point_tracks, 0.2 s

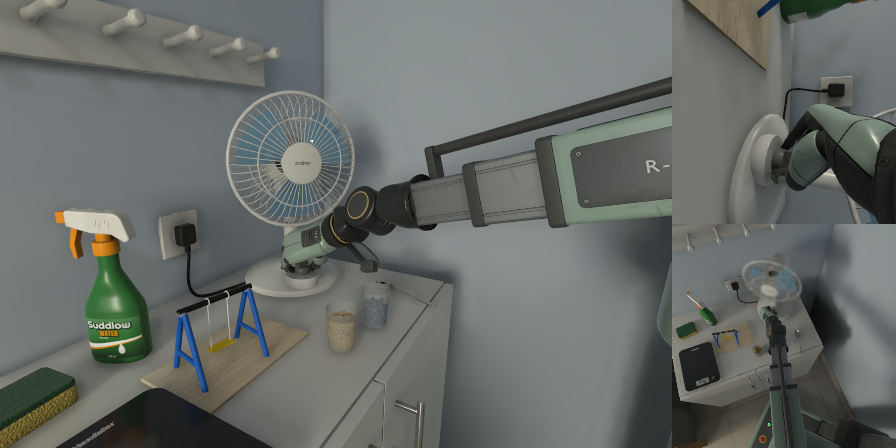R -71 91 775, -12 46 88, -99 4 -15, 14, tips 14 27 124, 16 66 125, 7 45 63, -10 43 56. Camera 334, 0 -97 -25
0: (303.4, 242.7, 0.669)
1: (309.0, 266.3, 0.777)
2: (292.7, 267.3, 0.772)
3: (0.014, 0.027, 0.124)
4: (0.016, 0.066, 0.125)
5: (0.007, 0.045, 0.063)
6: (-0.010, 0.043, 0.056)

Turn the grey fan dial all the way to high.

0: (298.9, 243.2, 0.666)
1: (305.7, 266.8, 0.773)
2: (296.0, 267.2, 0.772)
3: (0.019, 0.052, 0.115)
4: (0.019, 0.044, 0.117)
6: (-0.010, 0.043, 0.055)
